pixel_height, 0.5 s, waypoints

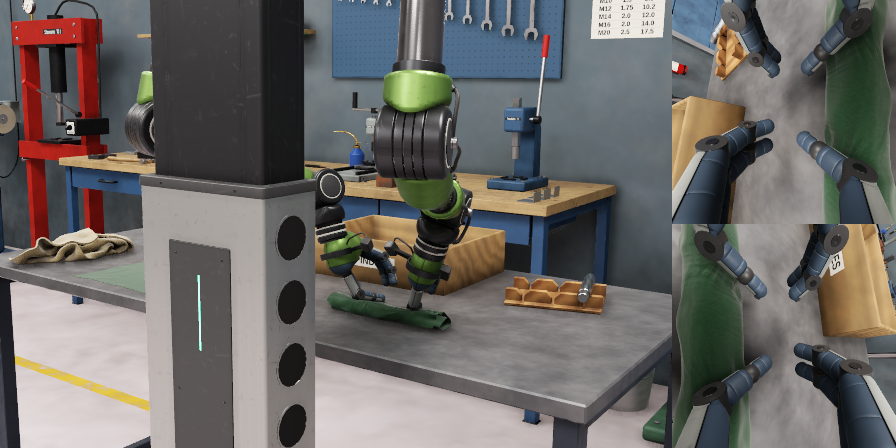R 169 416 1588, 3 67 74, 44 -67 59, 24, tips 0 -22 147, 12 19 147, -12 19 146. L 96 416 1642, 70 67 23, -45 67 -59, 24, tips 0 23 146, 12 -19 147, -12 -19 146. Base. Camera 458, 0 17 99, 100 0 0

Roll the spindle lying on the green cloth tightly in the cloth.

R418283066501500499499t500501499i500500500m500500500 L378276066501500499499t500499499i500500500m500500500 B500500500
